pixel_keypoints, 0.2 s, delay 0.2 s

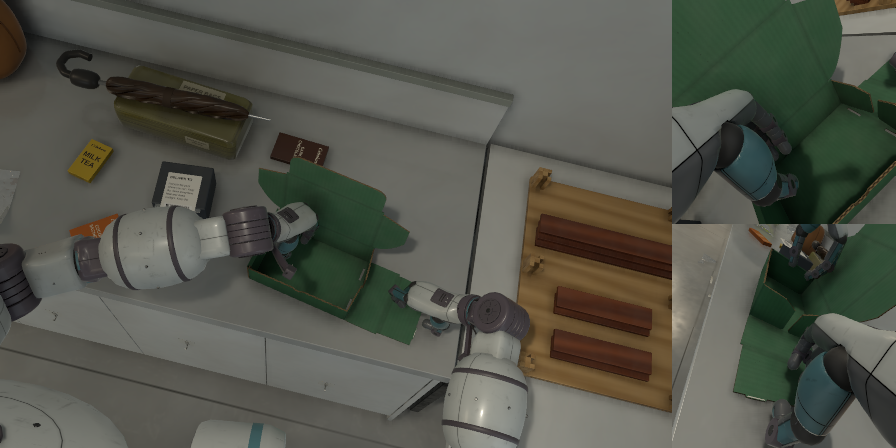R 173 200 1393, -17 36 92, -77 -63 10, 30, tips 24 24 133, 24 93 135, 8 55 93. L -89 43 1352, -9 43 90, -62 68 -39, 30, tips 21 -33 153, 30 -83 155, 6 -84 154. Base. Camera 1342, 9 -42 -90

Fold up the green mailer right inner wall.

R590617513583647512563624513t500500500i500500501m501500500 L458513550448559545464533546t501500500i500500500m500500500 B500500500
